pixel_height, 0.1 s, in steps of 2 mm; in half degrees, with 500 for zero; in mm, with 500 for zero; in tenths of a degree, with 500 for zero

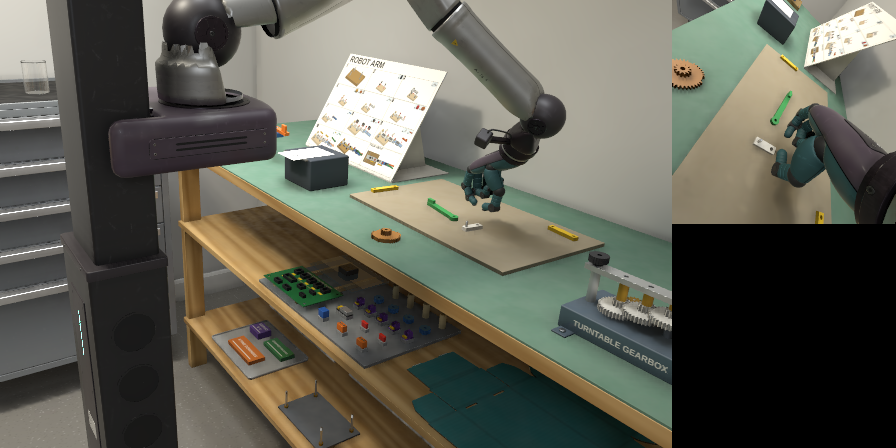R 302 403 1164, 0 100 0, -44 0 90, 11, tips 18 29 106, 17 65 108, 6 44 74, -10 40 66, -21 39 59. Base. Camera 1301, 1 36 93, 100 -4 0

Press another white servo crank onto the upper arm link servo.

R477222434500499500501t500499500i500500500m500500500r500500500l500500499 B500500500
